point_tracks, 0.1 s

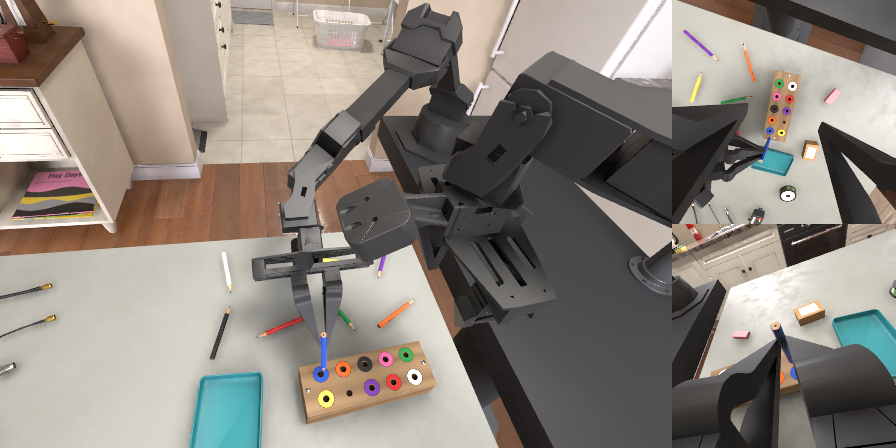R -17 136 407, 14 96 -24, -98 10 -16, 6. L 111 67 341, -3 68 73, 21 72 -66, 66. Camera 1315, 10 -68 -73
0: (309.3, 239.1, 0.436)
1: (331.8, 333.5, 0.409)
2: (310.4, 336.9, 0.405)
10: (486.4, 203.5, 0.254)
11: (463.3, 327.9, 0.313)
12: (427.6, 255.6, 0.370)

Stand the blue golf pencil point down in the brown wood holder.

0: (309.2, 239.2, 0.435)
1: (328.7, 334.1, 0.410)
2: (312.4, 336.5, 0.406)
10: (486.3, 203.0, 0.254)
11: (463.3, 327.6, 0.313)
12: (427.6, 255.4, 0.370)
